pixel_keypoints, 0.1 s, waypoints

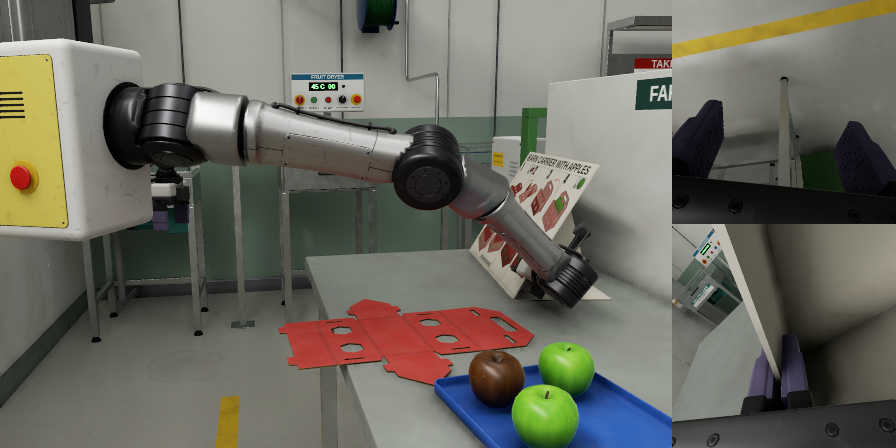R 381 84 1149, -5 -6 100, 87 48 7, 3. L -422 -4 1492, 2 98 18, 23 -18 96, 94. Base. Camera 1209, -2 -98 -18

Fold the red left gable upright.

R717574504688557504695564503 L333427500347490500325502500 B500500500
